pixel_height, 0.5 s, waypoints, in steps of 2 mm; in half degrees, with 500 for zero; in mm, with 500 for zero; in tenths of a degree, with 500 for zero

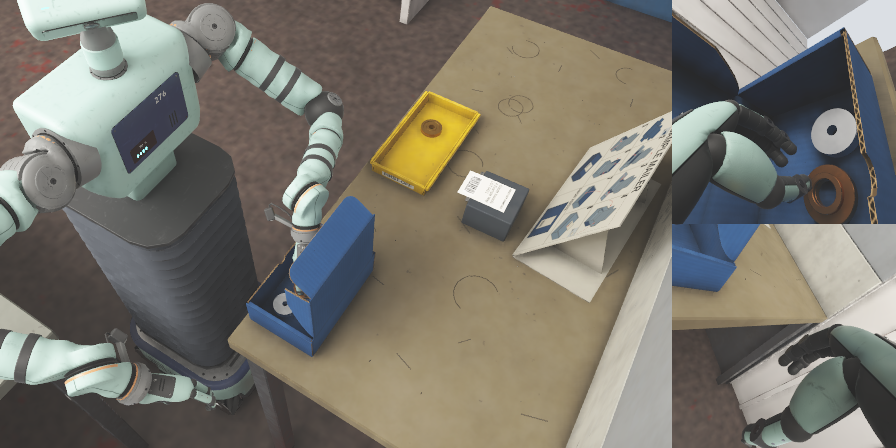R -253 1021 325, 7 100 -1, 100 -7 -5, 62, tips 13 2 105, 18 76 106, 4 77 105. L -64 1105 604, 0 100 2, -4 -2 100, 21, tips 14 -23 104, 18 -58 106, 4 -55 105. Base. Camera 2063, 0 83 56, 100 0 0

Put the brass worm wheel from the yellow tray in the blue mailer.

R187400521500500500501t500500500i500500500m500500500 L300253507500500501517t499509500i500495499m500491500
